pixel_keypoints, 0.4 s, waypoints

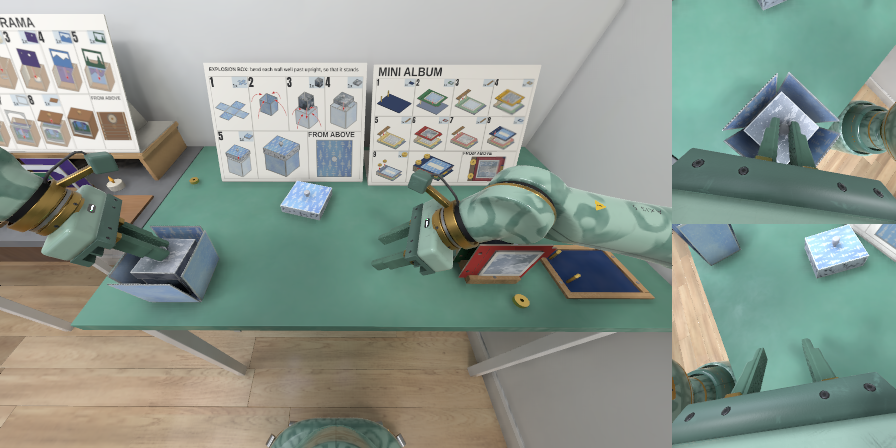R 88 50 416, -61 34 71, 33 -71 62, 50. L -309 43 390, 40 46 79, 50 61 -61, 15. Base. Head 0 49. Camera 1263, 0 -66 -75

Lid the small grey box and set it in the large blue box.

R607507500 L237494526326548532326536508 B500500500 E499500
